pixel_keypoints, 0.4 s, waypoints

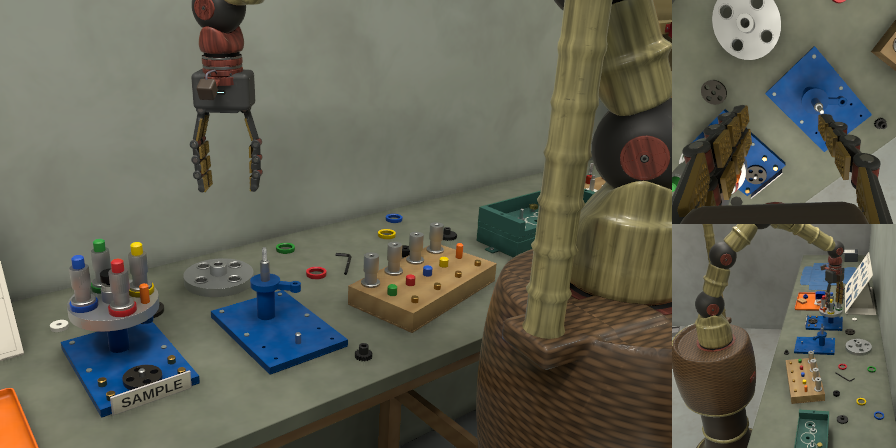R -179 -76 1148, 0 93 37, 99 4 -10, 71. Base. Camera 618, 1 -93 -37

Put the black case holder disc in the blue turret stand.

R319415543306506554346520529 B500500500
